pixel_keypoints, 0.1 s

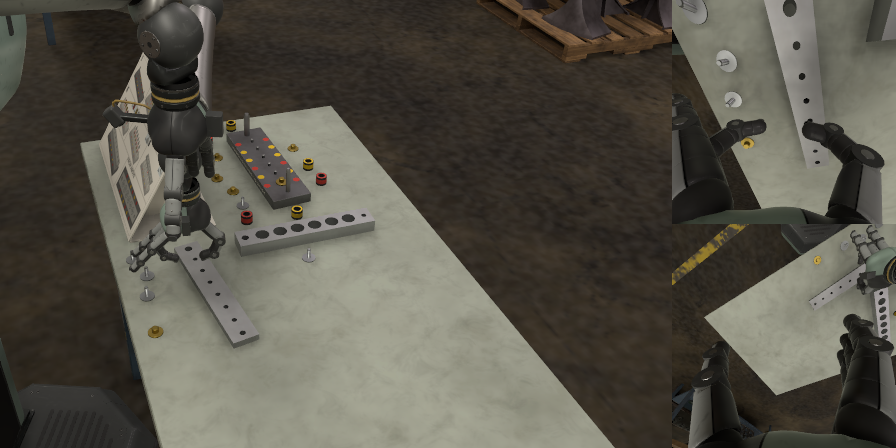R -210 -39 1014, -6 80 60, 2 -60 80, 126, tips 0 -75 145, 23 74 147, 0 74 147, -23 74 147. L -284 69 1424, -5 80 60, 98 -7 18, 37, tips 0 29 129, 23 -101 131, 0 -26 131, -23 -102 129. Base. Camera 1008, 6 -80 -60

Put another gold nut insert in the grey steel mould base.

R342342500 L333508475355580476322585475t500500500i500498498m500500500r500500500 B500500500
